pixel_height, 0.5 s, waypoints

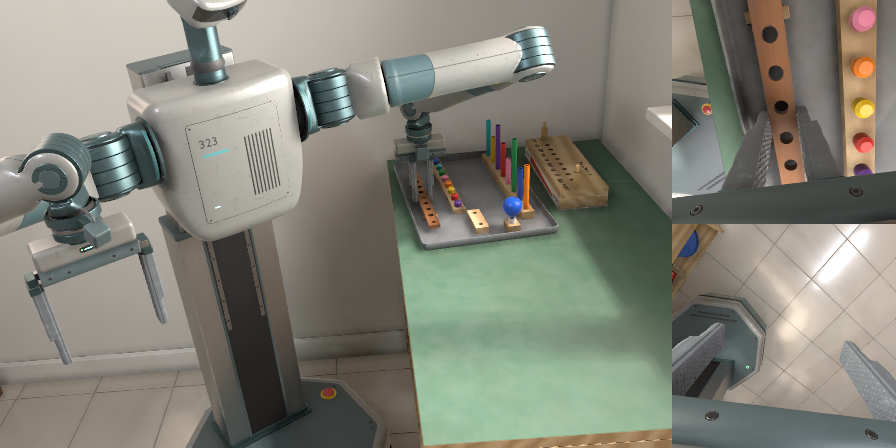R -382 545 751, 0 100 0, -85 0 -53, 128. L 141 809 1603, 0 100 0, 100 0 6, 27. Base. Camera 833, -6 48 88, 99 12 0

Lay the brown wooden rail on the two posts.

R113332288500500500500 L426163114500501500473 B500500500
